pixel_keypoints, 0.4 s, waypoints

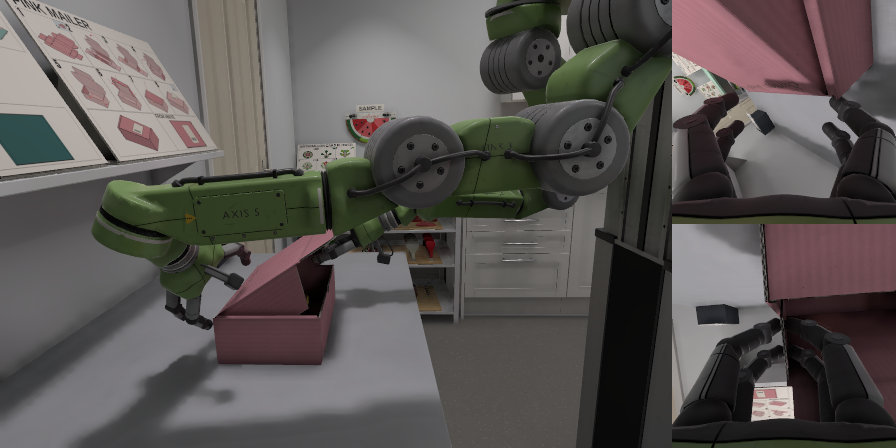R -45 52 872, -89 42 17, -11 18 -98, 1, tips 18 -8 146, 18 8 147, -18 10 147, -18 -6 147. L -195 102 688, 9 43 90, -45 82 -35, 101, tips 19 58 146, 18 -58 147, -18 -58 147, -18 57 147. Base. Camera 1215, -4 -98 -22

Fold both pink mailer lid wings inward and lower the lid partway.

R540487497489522507487530485t500488500i500513500m500512500r500487500 L360562537369645533404554530t500500500i500500500m500499500r500500500 B500500500
